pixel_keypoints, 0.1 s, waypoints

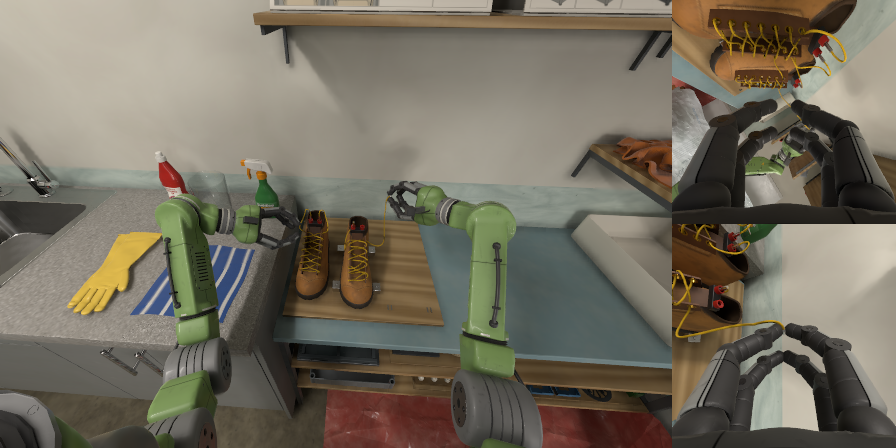R 163 -76 687, -52 -30 80, 1 -94 -34, 0, tips 18 -8 146, 18 9 146, -18 4 147, -18 -6 147. L -116 17 672, 84 14 52, 1 -97 24, 14, tips 18 15 147, 18 -15 147, -18 -15 147, -18 15 147. Base. Camera 726, 1 -74 -67

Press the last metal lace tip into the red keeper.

R592463497558469505558462516t500510495i500485493m500484492r500516492 L409499500456501499455515501t500501499i500499499m500499500r500501500 B499499500
